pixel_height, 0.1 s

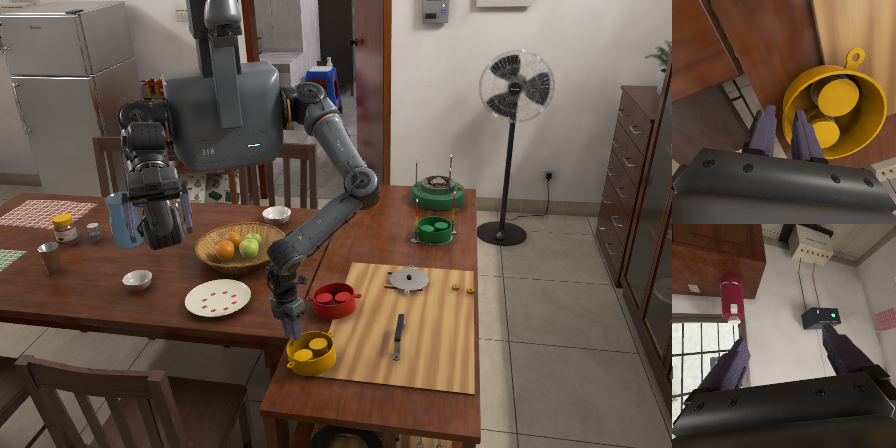R -354 523 1008, 24 62 -75, 95 0 31, 94. L -162 1074 1390, 9 100 -2, 74 -8 -67, 24. Base. Camera 1144, -2 46 89, 100 3 0

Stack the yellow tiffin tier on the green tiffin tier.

R160229621 L293338050500500500500 B500500500
